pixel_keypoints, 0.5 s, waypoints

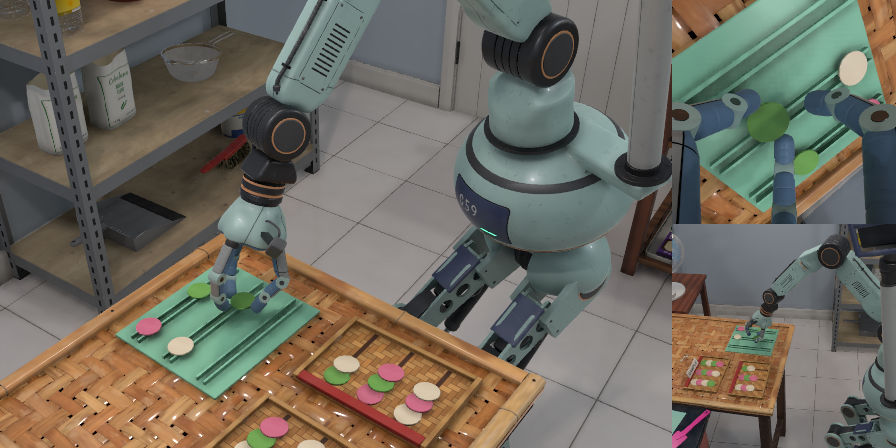R -140 104 1203, -24 93 29, -96 -26 3, 39, tips 0 -29 146, 23 13 146, -23 14 146. Base. Camera 853, 0 -81 -58

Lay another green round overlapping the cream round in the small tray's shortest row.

R490515457490643460451628460t500502500i500500500m501499499 B500500500
